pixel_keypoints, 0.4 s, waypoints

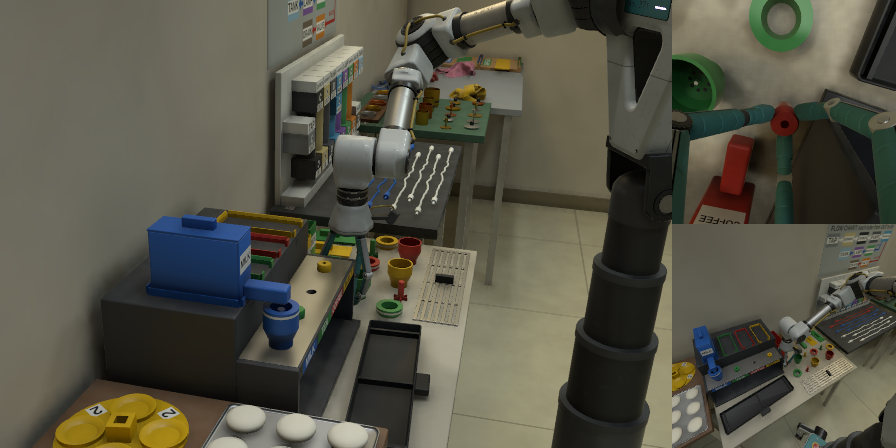R 23 145 1519, -3 92 38, -40 34 -85, 19, tips 0 -15 198, 14 8 199, -14 9 199. Base. Camera 742, 3 -93 -37

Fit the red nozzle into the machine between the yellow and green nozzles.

R513511495513590491509597499t500518494i476486490m523486490
